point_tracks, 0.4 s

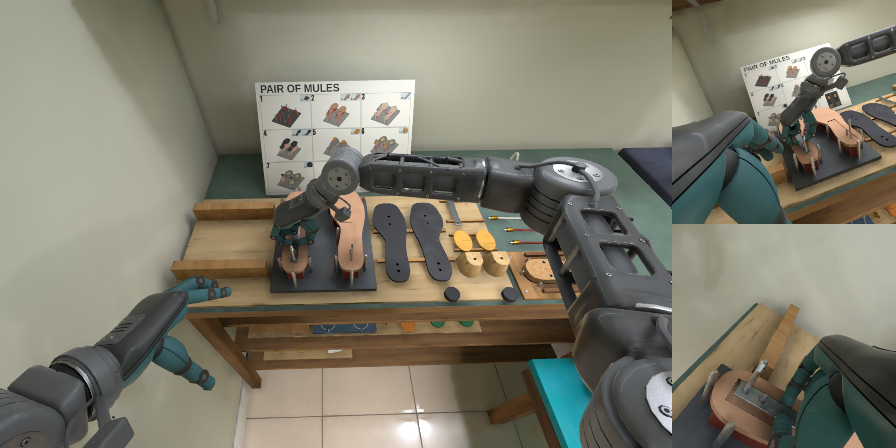R -93 46 697, -2 70 72, -100 -1 -2, 4, tips 18 32 107, 18 59 109, 6 45 65, -10 42 57. L -165 149 416, 37 44 82, 2 87 -49, 96, tips 15 12 123, 21 -106 124, 4 -106 125, -13 -107 122. Head -46 50. Camera 1522, 0 -64 -77
0: (289.4, 204.2, 0.611)
1: (299.3, 243.3, 0.697)
2: (288.6, 243.2, 0.697)
3: (0.018, 0.032, 0.107)
4: (0.018, 0.059, 0.109)
5: (0.006, 0.045, 0.065)
6: (-0.010, 0.042, 0.057)
10: (133.0, 315.3, 0.318)
11: (205.5, 380.8, 0.388)
12: (219.9, 291.0, 0.445)
13: (0.015, 0.012, 0.123)
14: (0.021, -0.106, 0.124)
15: (0.004, -0.106, 0.125)
16: (-0.013, -0.107, 0.122)
head: (-0.810, 0.877)

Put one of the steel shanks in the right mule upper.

0: (289.7, 205.5, 0.614)
1: (298.6, 244.3, 0.700)
2: (289.8, 244.2, 0.700)
3: (0.019, 0.034, 0.106)
4: (0.019, 0.055, 0.107)
10: (133.0, 315.1, 0.318)
11: (205.6, 380.6, 0.388)
12: (219.9, 290.8, 0.445)
head: (-0.808, 0.878)
